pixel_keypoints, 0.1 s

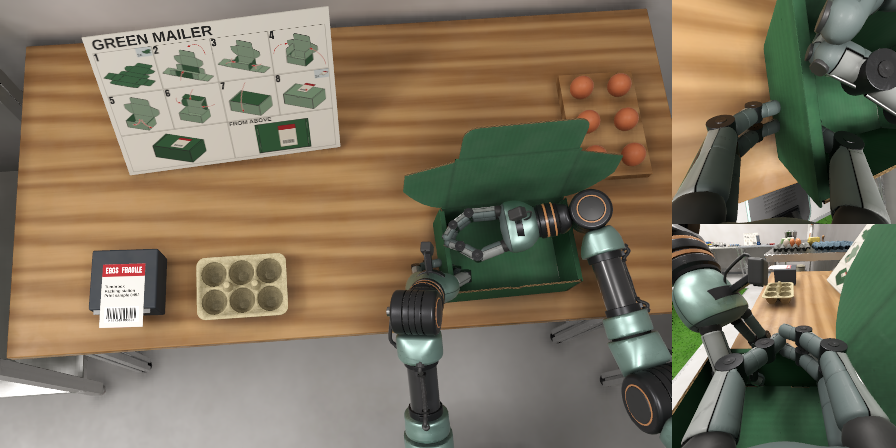R 205 26 1254, -96 20 21, -14 -95 27, 0, tips 0 -7 145, 12 2 146, -12 1 144. L 199 84 1311, 32 -22 92, 94 -1 -33, 8, tips 0 14 144, 12 -11 144, -12 -11 143. Base. Camera 1322, 0 -29 -96

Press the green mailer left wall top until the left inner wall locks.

R681504511614532512612517512t500501499i500500500m500502501 L593595503617565501597565504t500505499i500493500m500494500 B500500500
